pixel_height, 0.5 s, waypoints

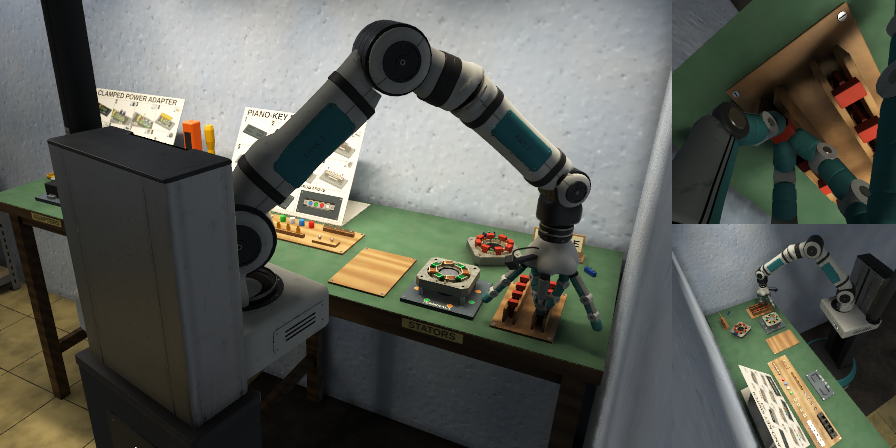R 407 593 956, 0 100 0, 47 0 88, 8, tips 0 -12 145, 102 -33 138, 7 10 145, -7 10 145, -101 -33 138. Base. Camera 644, 0 40 92, 100 0 0

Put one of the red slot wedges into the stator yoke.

R537280100500519500492t500518488i494502504m492486490r508487490l510503506 B500500500
